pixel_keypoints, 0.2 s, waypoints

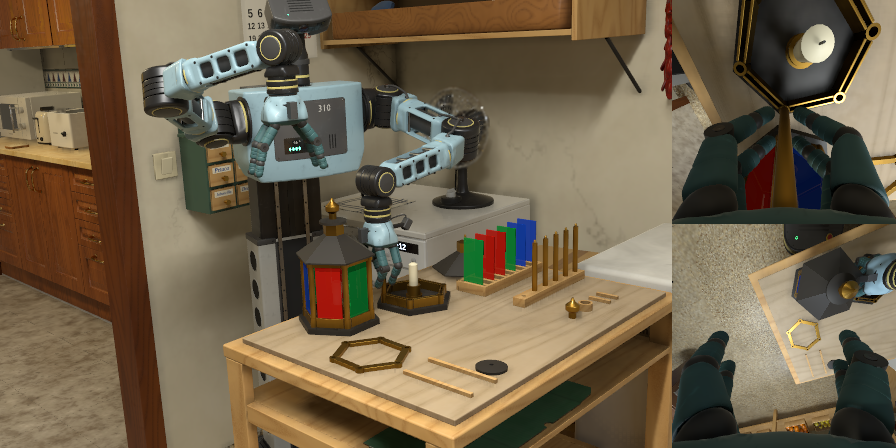R -92 -113 1498, 6 97 24, 91 -15 39, 112, tips 19 -66 131, 19 66 131, -19 66 131, -19 -66 131. L 98 122 1735, 6 97 23, 54 17 -82, 18, tips 19 17 131, 19 -17 131, -19 -17 131, -19 17 131. Base. Camera 616, -6 -97 -24

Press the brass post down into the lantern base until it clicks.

R448318499419418499483406499 L542510501548590503540585500t500500500i500500500m500500500r500499500 B500500500
